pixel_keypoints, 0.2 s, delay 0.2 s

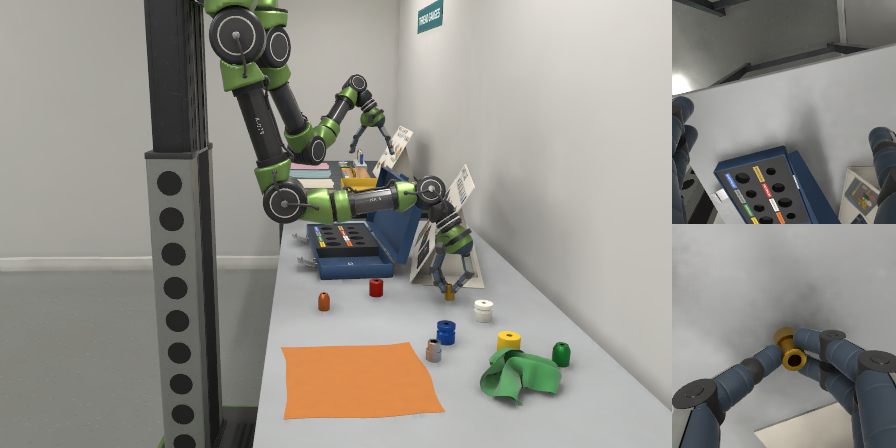R 281 152 1450, -1 97 24, -86 -13 49, 7, tips 0 -9 144, 12 16 147, -12 16 147. L 132 -272 2192, -1 97 24, 96 8 -25, 126, tips 0 75 145, 12 -74 147, -12 -74 147. Base. Camera 1351, 1 -97 -24

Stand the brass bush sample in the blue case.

R615497494617570495609568493t500512494i500487495m500487495 L535339500554390500515387500 B500500500
